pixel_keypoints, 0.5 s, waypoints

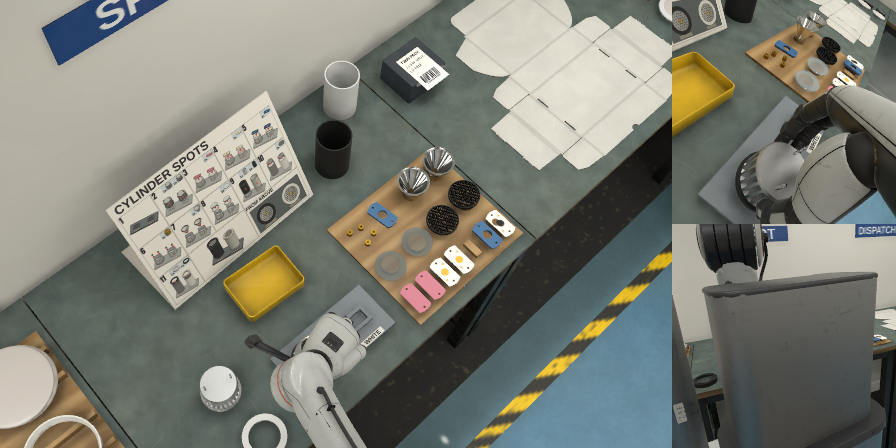R -43 263 1534, -19 41 89, 60 -67 43, 68, tips 21 21 176, 34 111 178, 9 111 178, -15 61 79, -31 60 72. Base. Camera 1566, 4 -45 -89

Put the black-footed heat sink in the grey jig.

R476660503462709505484668499t501532494i498483498m500482495r500500500l501500500 B500500500
